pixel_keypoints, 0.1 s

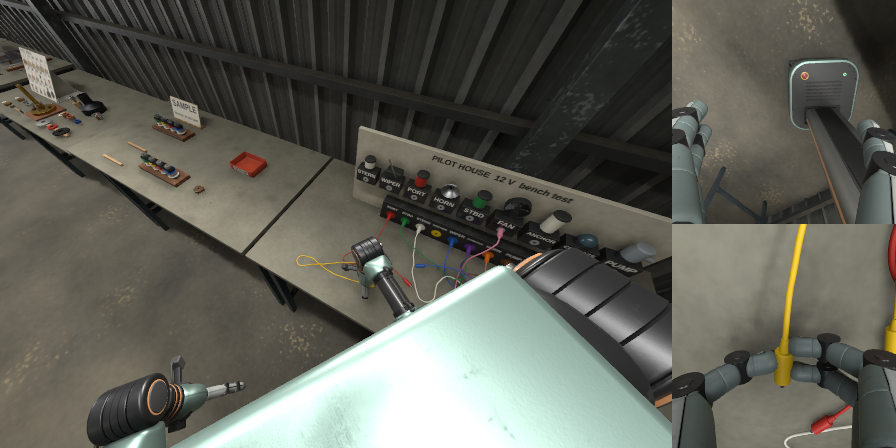R 112 220 801, 11 61 79, 21 -79 58, 6, tips 0 -13 128, 12 10 130, -12 11 130. L -302 413 524, 1 59 80, 93 -29 20, 126, tips 0 75 145, 12 -74 147, -12 -74 147. Base. Head -26 53. Camera 799, 0 -60 -80

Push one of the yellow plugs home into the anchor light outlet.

R530568498530593502530587494t500516489i500486491m500486492 L341765500 B500500500
